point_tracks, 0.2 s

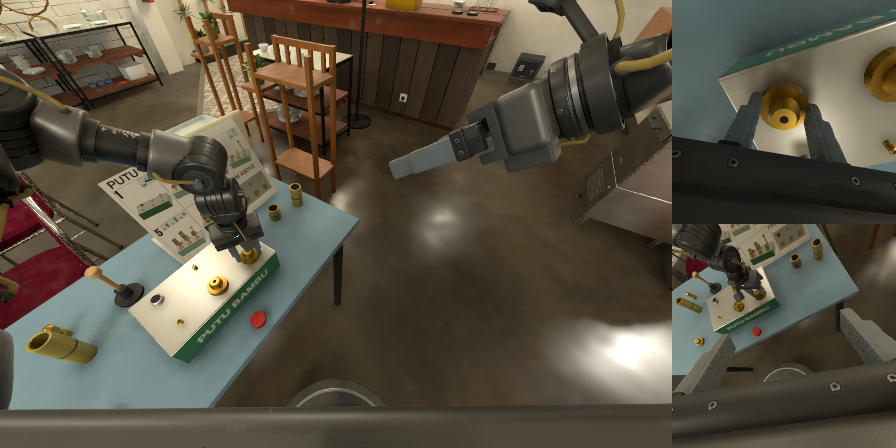R 115 -88 293, -58 10 81, 71 -42 56, 110. L -236 80 638, 0 65 76, -90 33 -28, 44. Base. Camera 648, 0 -65 -76
0: (557.4, 102.6, 0.196)
1: (398.5, 167.5, 0.256)
2: (450.5, 140.6, 0.330)
10: (232.9, 223.9, 0.546)
11: (235.3, 256.8, 0.629)
12: (259.2, 248.2, 0.646)
base: (0.000, 0.000, 0.000)

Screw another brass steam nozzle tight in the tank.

0: (557.2, 102.6, 0.196)
1: (398.4, 167.5, 0.257)
2: (450.3, 140.6, 0.330)
10: (232.9, 223.8, 0.546)
11: (233.8, 260.4, 0.622)
12: (260.4, 244.9, 0.654)
